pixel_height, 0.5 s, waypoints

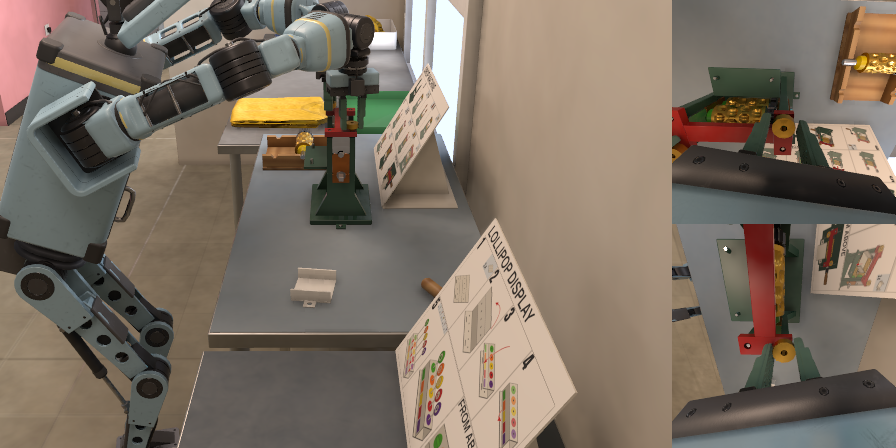R 36 518 1542, 0 100 0, 97 0 23, 29. L -14 517 1697, 0 100 0, 20 0 98, 37. Base. Camera 762, 0 45 89, 100 0 0

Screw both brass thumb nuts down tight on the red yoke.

R351122244500510500515 L330102246499365500499 B500500500
